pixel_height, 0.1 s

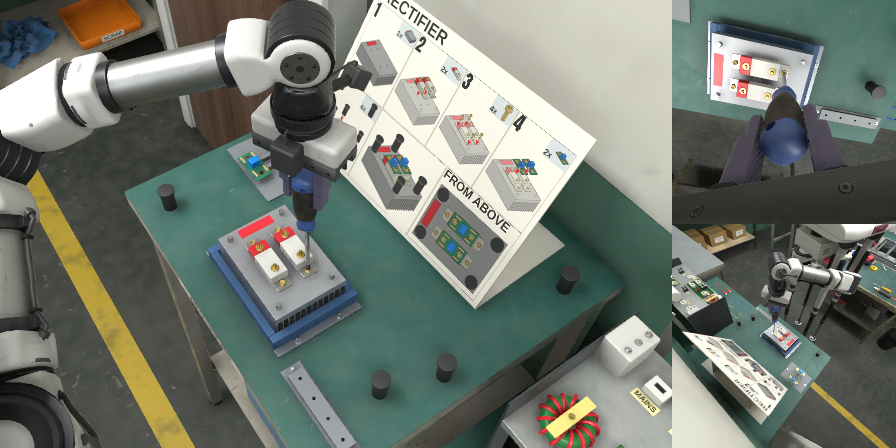R -37 668 549, -2 100 0, 86 1 -51, 33. Base. Camera 906, 0 80 60, 100 0 0

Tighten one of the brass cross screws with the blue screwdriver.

R305190238499562499491 B500500500
